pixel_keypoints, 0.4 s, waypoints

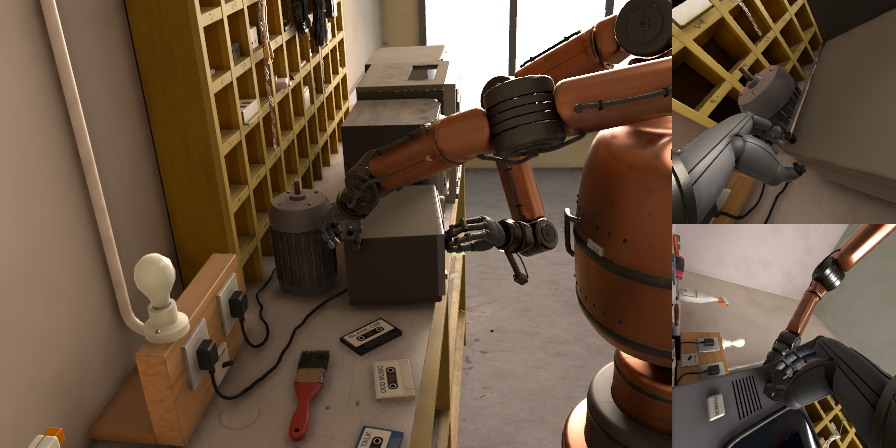R 228 40 1341, -96 27 -2, -11 -47 -88, 22, tips 13 20 104, 17 53 105, 3 56 106, -10 49 103. L 23 34 1329, 17 80 58, 73 29 -62, 30, tips 12 -18 104, 17 -61 105, 3 -61 106, -10 -61 102. Camera 1558, -9 -90 -42

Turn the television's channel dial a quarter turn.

R675507502616535492617524505t502509498i500498499m501491497r500498500 L500447500519530501502519498t500500500i500502500m500500500r500500500
